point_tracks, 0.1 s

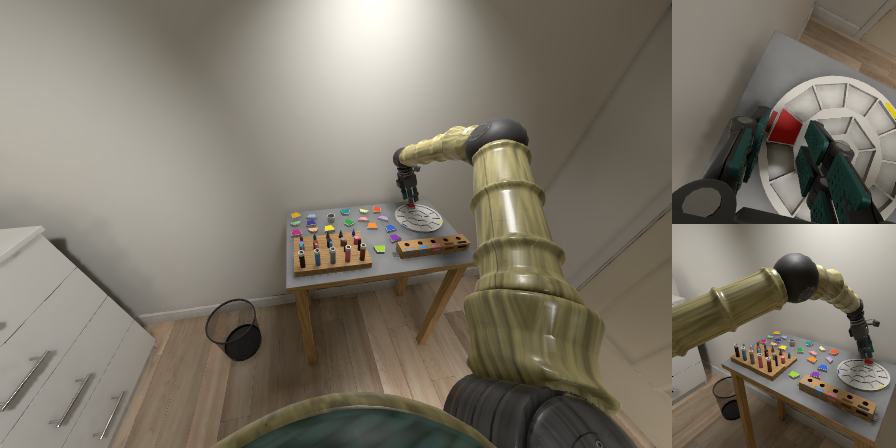R 372 -134 1120, 36 66 67, 32 59 -75, 40. Camera 666, 0 -78 -62
0: (405.9, 177.2, 1.041)
1: (406.1, 193.3, 1.143)
2: (412.8, 199.3, 1.098)

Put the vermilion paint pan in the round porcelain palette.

0: (398.4, 176.1, 1.020)
1: (395.7, 191.6, 1.130)
2: (405.7, 196.9, 1.090)
